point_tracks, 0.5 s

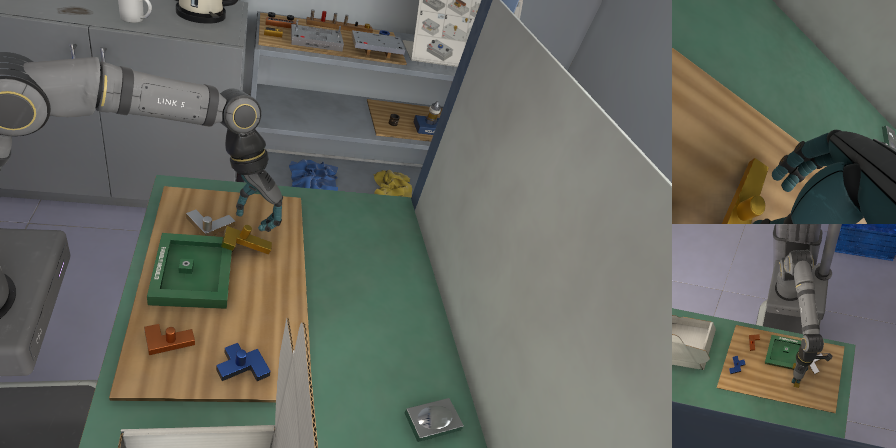R -157 -12 968, -48 68 56, 86 49 15, 36, tips 12 15 105, 20 63 105, 6 63 105. Camera 739, 18 -74 -65
0: (278.1, 169.9, 0.901)
1: (238.5, 209.4, 0.964)
2: (264.6, 223.8, 0.972)
3: (0.012, 0.015, 0.105)
4: (0.020, 0.063, 0.105)
5: (0.006, 0.063, 0.105)

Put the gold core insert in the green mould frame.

0: (277.1, 174.9, 0.908)
1: (239.7, 214.7, 0.972)
2: (261.9, 226.9, 0.979)
3: (0.012, 0.021, 0.105)
4: (0.020, 0.060, 0.105)
5: (0.006, 0.059, 0.105)
